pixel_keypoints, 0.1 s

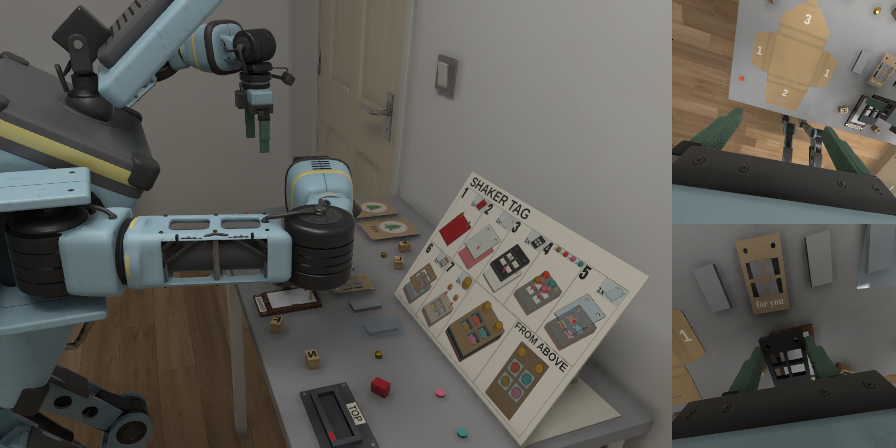R -51 94 1098, -3 90 43, 33 41 -85, 56. L -183 -196 1242, -4 90 43, 39 41 -83, 110. Base. Camera 622, 4 -90 -43

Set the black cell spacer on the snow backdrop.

R468499489462566487472591491 L419295500
